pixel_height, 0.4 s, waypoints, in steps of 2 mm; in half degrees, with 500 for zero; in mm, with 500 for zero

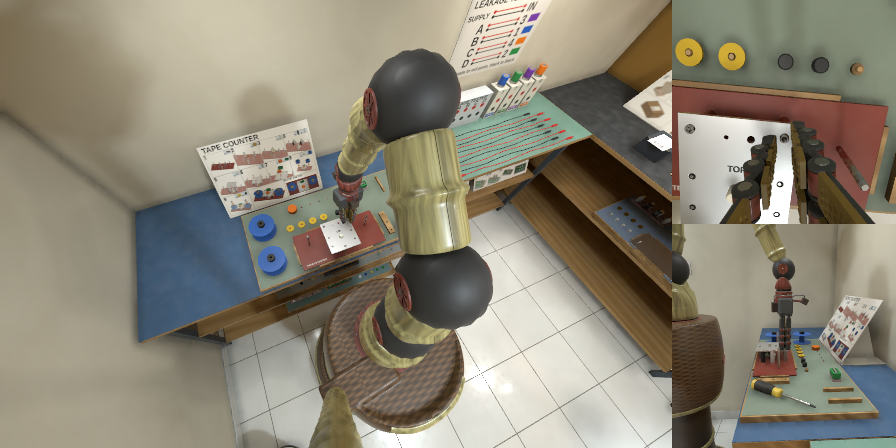R 41 828 490, 0 100 0, 87 0 50, 14. Camera 1728, 0 87 49, 100 0 0

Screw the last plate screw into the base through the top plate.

R346216450500395500501
